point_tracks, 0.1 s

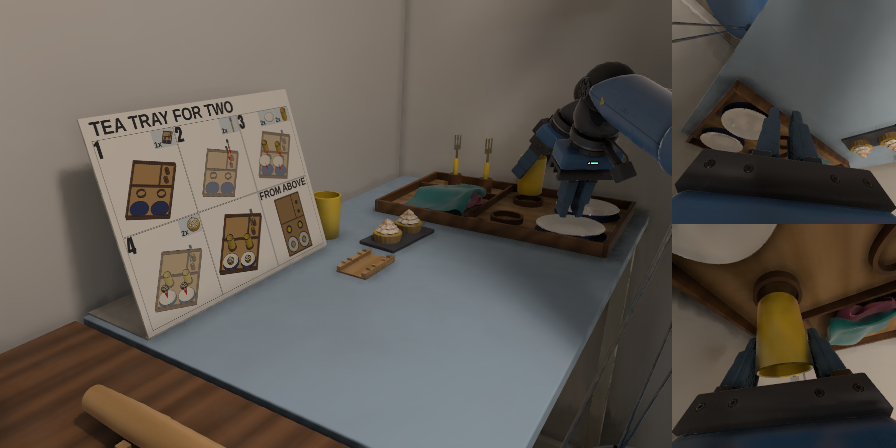R 440 -127 1343, -38 63 68, -75 22 -62, 60. L 401 -29 1004, -1 77 64, -100 1 -3, 15. Base. Camera 411, 0 -94 -33
0: (560.2, 129.0, 1.262)
1: (536.1, 165.0, 1.368)
2: (516.9, 170.5, 1.318)
10: (588.5, 146.6, 0.927)
11: (558.6, 206.4, 1.003)
12: (579.0, 206.1, 1.004)
base: (0.000, 0.000, 0.000)

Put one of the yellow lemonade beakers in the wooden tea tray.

0: (559.5, 135.7, 1.264)
1: (534.8, 171.0, 1.369)
2: (517.3, 176.3, 1.324)
10: (588.4, 146.6, 0.927)
11: (558.5, 206.4, 1.003)
12: (578.9, 206.2, 1.004)
